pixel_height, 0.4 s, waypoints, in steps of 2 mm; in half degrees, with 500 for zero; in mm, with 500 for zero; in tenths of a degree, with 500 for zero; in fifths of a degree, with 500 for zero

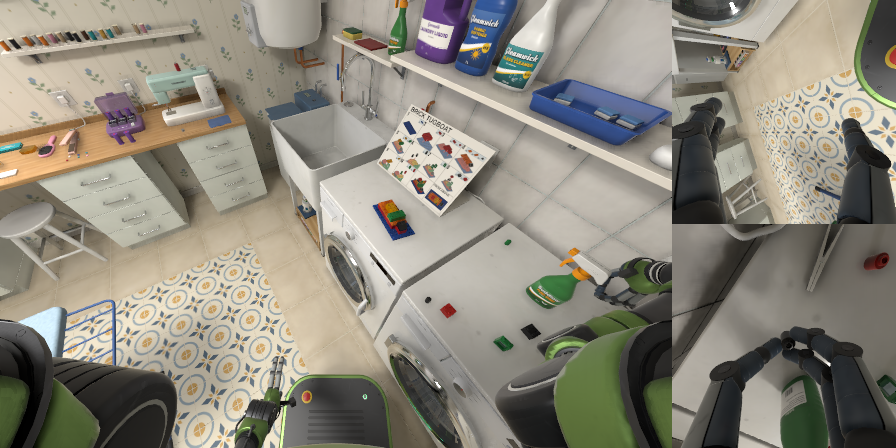R 801 678 273, 0 100 0, -19 0 -98, 2, tips 0 -10 145, 12 15 147, -12 4 145. L -221 1083 96, 0 69 72, 0 72 -69, 126, tips 0 75 145, 12 -74 147, -12 -74 147. Base. Head 0 52. Camera 1595, 0 78 62, 100 0 0

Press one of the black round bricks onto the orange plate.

R603292458500500500498t500507497i500487495m500500500 L279377256500500500500 B526532447
